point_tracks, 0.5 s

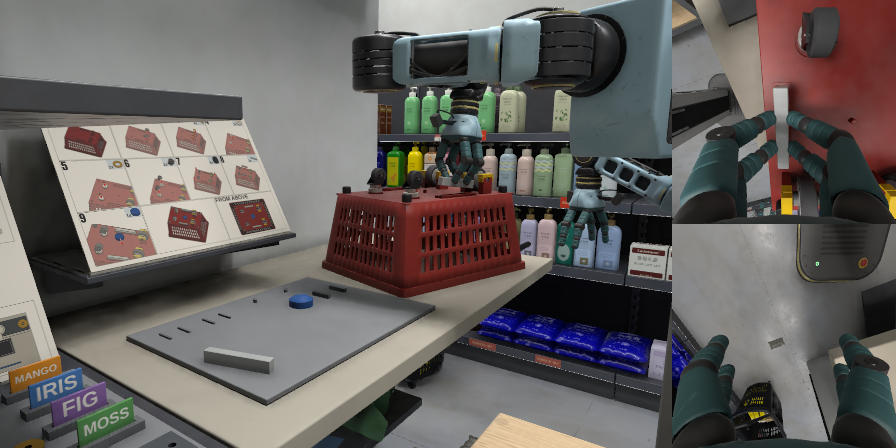R 642 41 1282, 0 99 17, -85 9 -52, 112, tips 19 -66 131, 19 66 131, -19 66 131, -19 -66 131. L 262 -101 1078, -10 99 9, -54 -13 83, 7, tips 19 9 129, 19 -14 130, -19 -13 130, -19 10 130. Base. Camera 303, 0 -99 -17
0: (586.7, 192.5, 1.262)
1: (597.8, 236.0, 1.316)
2: (567.5, 241.5, 1.248)
3: (0.019, -0.066, 0.131)
4: (0.019, 0.066, 0.131)
5: (-0.019, 0.066, 0.131)
6: (-0.019, -0.066, 0.131)
10: (462.0, 121.0, 1.067)
11: (450.7, 176.4, 1.089)
12: (459.9, 177.0, 1.067)
13: (0.019, 0.009, 0.129)
14: (0.019, -0.014, 0.130)
15: (-0.019, -0.013, 0.130)
16: (-0.019, 0.010, 0.130)
base: (0.000, 0.000, 0.000)

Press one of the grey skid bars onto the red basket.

0: (586.8, 192.5, 1.262)
1: (597.9, 236.0, 1.316)
2: (567.6, 241.5, 1.248)
10: (464.1, 132.1, 1.074)
11: (451.6, 186.6, 1.090)
12: (458.3, 187.3, 1.073)
13: (0.019, -0.015, 0.115)
14: (0.019, 0.024, 0.104)
15: (-0.019, 0.023, 0.105)
16: (-0.019, -0.023, 0.106)
